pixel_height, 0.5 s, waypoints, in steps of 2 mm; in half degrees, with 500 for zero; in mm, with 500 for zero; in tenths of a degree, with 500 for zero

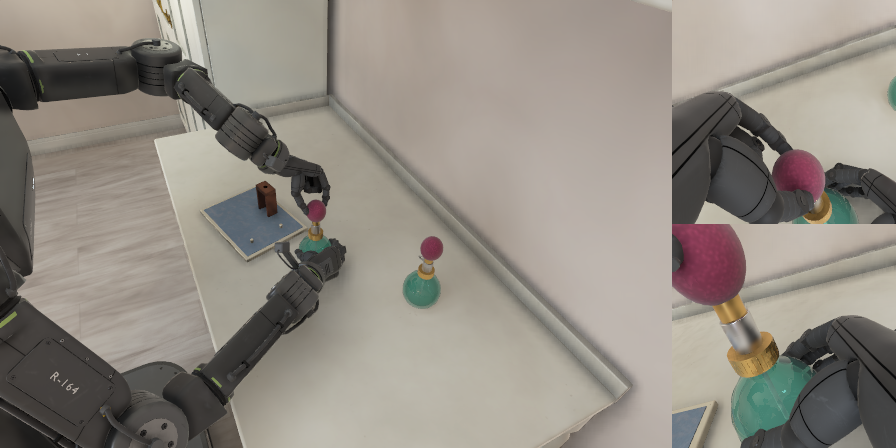R -28 643 637, -32 47 82, 93 -2 37, 64, tips 14 2 105, 18 77 106, 4 80 106, -10 77 103, -23 77 91. L -29 528 643, 23 94 -26, -78 1 -63, 18, tips 13 -18 104, 15 -60 106, 5 -37 53, -8 -36 47, -18 -35 42. Base. Camera 1446, 2 67 74, 100 -2 0

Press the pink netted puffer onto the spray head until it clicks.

R314248401500500500485t500544490i498475498m501486500r502492500l500500500 L314204459500500500505t500504500i500496500m500500500r500500500l500500500 B500500500
